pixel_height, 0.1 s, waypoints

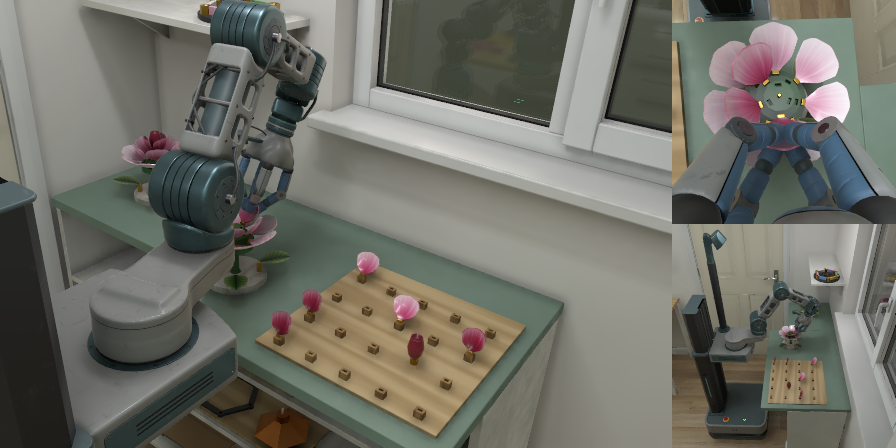R -149 613 1235, -33 91 -25, -12 22 97, 3, tips 0 -9 157, 10 0 157, 0 13 157, -14 0 157. Base. Camera 771, 2 47 88, 100 -4 0

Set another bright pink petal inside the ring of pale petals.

R251207150501499499497t500522485i467499474m501472482r529498481 B501500500
